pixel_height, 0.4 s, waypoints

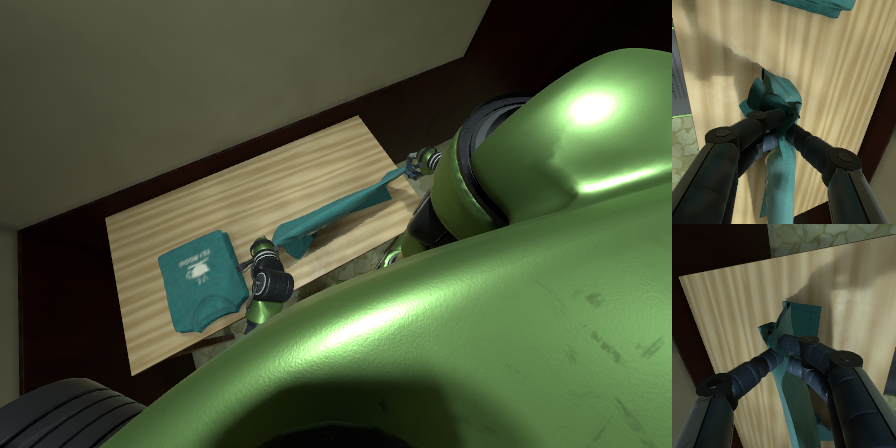R 282 722 505, -20 91 36, 42 41 -81, 0, tips 0 -8 144, 12 4 146, -12 5 146. L -222 722 194, -20 91 36, -42 -41 81, 0, tips 0 4 146, 12 -7 148, -12 -9 147. Base. Camera 975, 0 93 36, 100 0 0

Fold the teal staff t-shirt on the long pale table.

R409168253t500526484i500480488m500479488 L268248252500500500500t500469480i500526486m500524487 B383500500
